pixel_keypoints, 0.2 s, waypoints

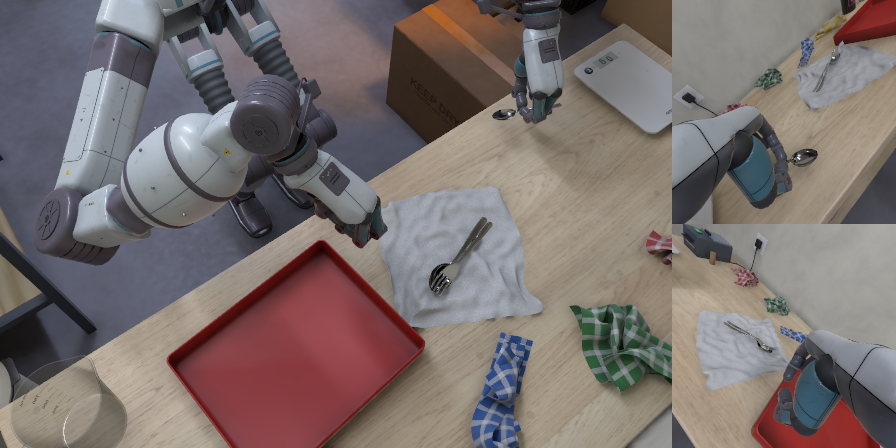R 16 7 938, 0 50 87, 83 49 -28, 4, tips 24 41 133, 27 76 136, 9 54 93. L 372 -222 1154, 0 50 87, -30 -83 48, 0, tips 24 -48 133, 28 -65 135, 9 -55 82. Base. Camera 1790, 0 -50 -87

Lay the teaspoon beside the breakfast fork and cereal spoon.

R510444500504500500514509501t500500500i500500500m500500500 L704264498683326498688337498t501497499i500502499m500500500 B500500500
